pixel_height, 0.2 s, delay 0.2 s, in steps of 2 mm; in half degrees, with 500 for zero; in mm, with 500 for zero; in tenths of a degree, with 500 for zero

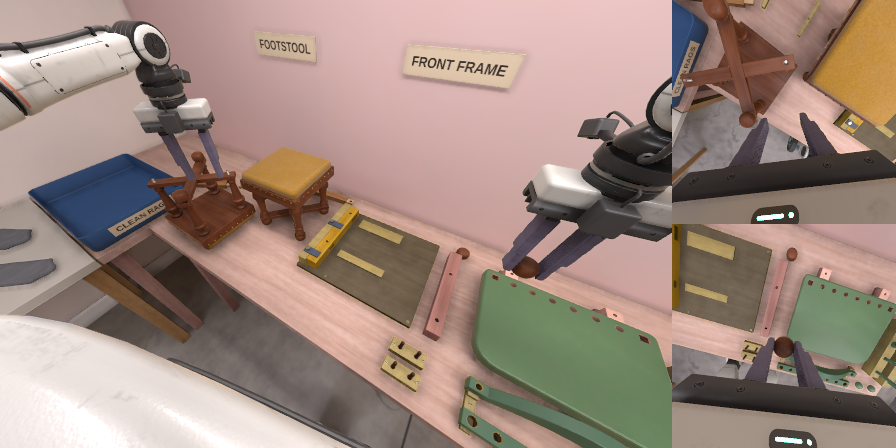R 316 316 210, 0 100 1, 92 0 -40, 35. L -334 320 491, 0 100 0, 98 0 18, 58. Base. Camera 1313, 0 72 70, 100 0 0

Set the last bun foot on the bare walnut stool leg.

R525265499500500500466 L204172497500500500500 B501500361
